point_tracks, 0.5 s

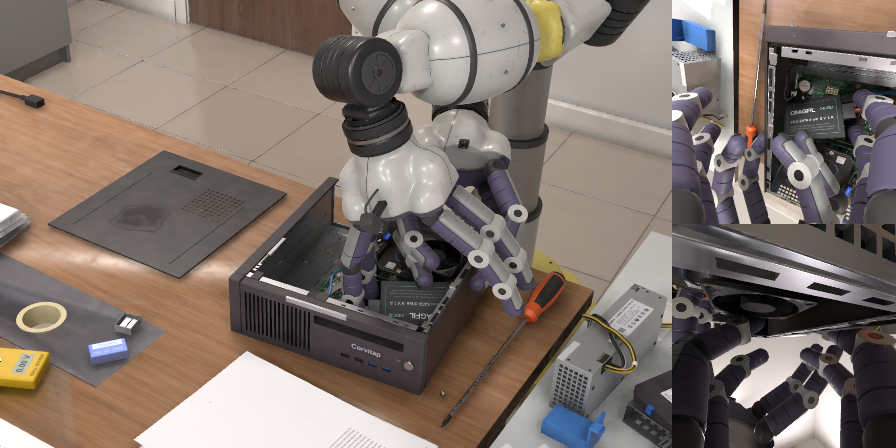R 164 59 1419, -8 89 -45, 100 8 -1, 49, tips 30 -39 235, 29 36 234, -29 38 235, -29 -38 234. L 137 95 1402, 33 84 43, -87 9 49, 201, tips 30 112 236, 29 -115 234, -29 -115 235, -29 117 234. Camera 930, 2 -84 -55
0: (456.7, 189.6, 1.473)
1: (429.3, 263.7, 1.419)
2: (479.6, 268.0, 1.419)
3: (0.030, -0.039, 0.235)
4: (0.029, 0.036, 0.234)
5: (-0.029, 0.038, 0.235)
6: (-0.029, -0.038, 0.234)
10: (409.4, 218.8, 1.351)
11: (364.1, 297.7, 1.456)
12: (513.4, 287.9, 1.348)
13: (0.030, 0.112, 0.236)
14: (0.029, -0.115, 0.234)
15: (-0.029, -0.115, 0.235)
16: (-0.029, 0.117, 0.234)

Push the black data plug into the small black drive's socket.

0: (453.6, 191.2, 1.474)
1: (431.1, 265.6, 1.420)
2: (470.1, 269.2, 1.419)
3: (0.030, -0.038, 0.235)
4: (0.029, 0.018, 0.229)
6: (-0.029, -0.037, 0.234)
10: (409.3, 221.7, 1.354)
11: (373.1, 301.4, 1.456)
12: (510.5, 287.7, 1.352)
13: (0.028, 0.100, 0.239)
15: (-0.029, -0.115, 0.234)
16: (-0.029, 0.116, 0.234)
